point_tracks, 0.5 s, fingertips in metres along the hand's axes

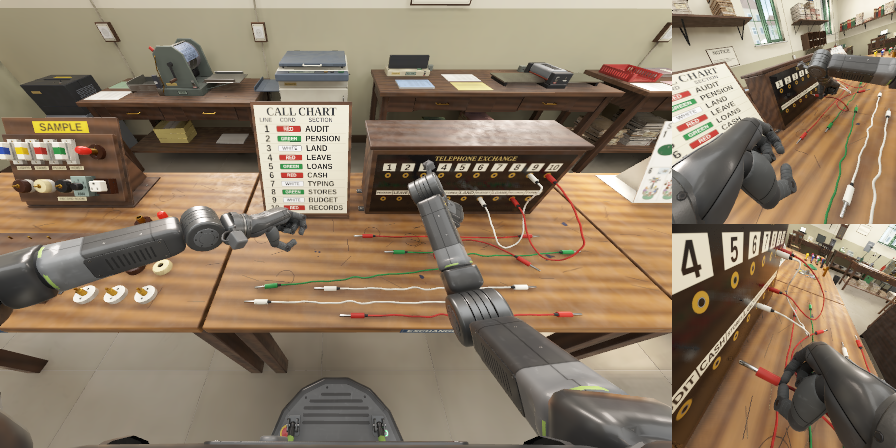R 344 -10 744, 5 41 91, 99 10 -10, 0, tips 18 37 106, 19 52 108, 7 45 63, -10 43 56, -22 42 51. L -95 40 583, 52 57 63, -54 80 -28, 7, tips 18 -31 106, 18 -63 108, 7 -44 74, -10 -40 66, -22 -39 60. Base. Head 0 46. Camera 610, 0 -68 -73
0: (454.3, 202.0, 0.635)
1: (435.4, 219.8, 0.745)
2: (441.6, 220.4, 0.743)
3 thumb: (0.018, 0.037, 0.106)
4 index: (0.019, 0.052, 0.108)
5 middle: (0.007, 0.045, 0.063)
6 ring: (-0.010, 0.043, 0.056)
7 little: (-0.022, 0.042, 0.051)
10: (265.5, 210.2, 0.507)
11: (295.5, 242.6, 0.579)
12: (301.5, 234.1, 0.587)
13 thumb: (0.018, -0.031, 0.106)
14 index: (0.018, -0.063, 0.108)
15 middle: (0.007, -0.044, 0.074)
16 ring: (-0.010, -0.040, 0.066)
17 little: (-0.022, -0.039, 0.060)
base: (0.000, 0.000, 0.000)
head: (0.001, 0.800)

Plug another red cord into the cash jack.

0: (453.6, 200.8, 0.641)
1: (434.9, 218.4, 0.752)
2: (441.1, 219.0, 0.750)
3 thumb: (0.018, 0.045, 0.103)
4 index: (0.020, 0.046, 0.105)
10: (266.7, 210.4, 0.507)
11: (296.5, 242.7, 0.579)
12: (302.6, 234.2, 0.587)
13 thumb: (0.018, -0.031, 0.107)
15 middle: (0.006, -0.044, 0.075)
17 little: (-0.021, -0.039, 0.060)
